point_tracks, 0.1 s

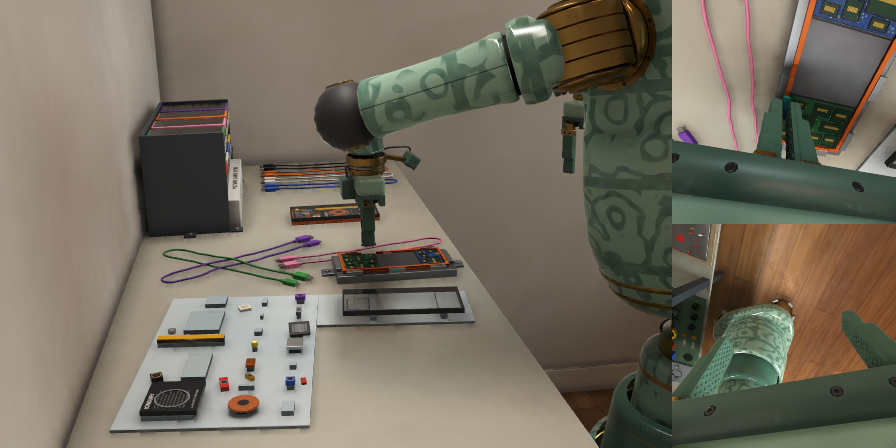R 486 -122 1606, 4 95 30, 76 -22 61, 110. L 57 25 1468, 4 95 31, 11 30 -95, 6. Base. Camera 1285, -3 -95 -31
0: (589.6, 98.1, 1.570)
1: (566.6, 166.2, 1.566)
2: (605.3, 154.2, 1.645)
10: (365.5, 171.1, 1.431)
11: (368.2, 239.3, 1.456)
12: (366.1, 234.6, 1.481)
base: (0.000, 0.000, 0.000)

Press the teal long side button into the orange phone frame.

0: (589.7, 98.0, 1.570)
1: (566.6, 166.1, 1.566)
2: (605.4, 154.1, 1.645)
10: (365.4, 174.7, 1.434)
11: (368.0, 242.7, 1.459)
12: (366.1, 238.1, 1.483)
